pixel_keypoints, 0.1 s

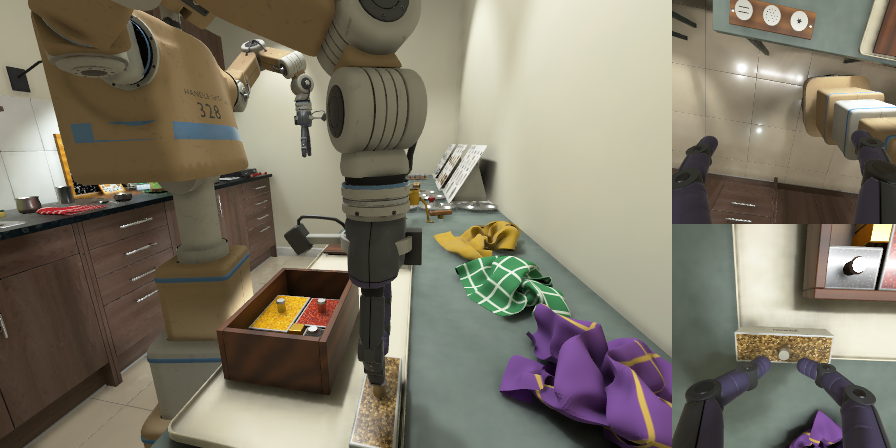R 44 134 314, 5 97 24, 25 -25 94, 25, tips 0 -21 146, 0 20 146. L -109 -266 1152, 5 97 24, -4 24 -97, 126, tips 0 75 146, 0 -74 147. Base. Camera 295, -5 -97 -24

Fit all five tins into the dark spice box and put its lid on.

R539556516539745509545695520i500500500 L468343500468393500473392500 B500500500
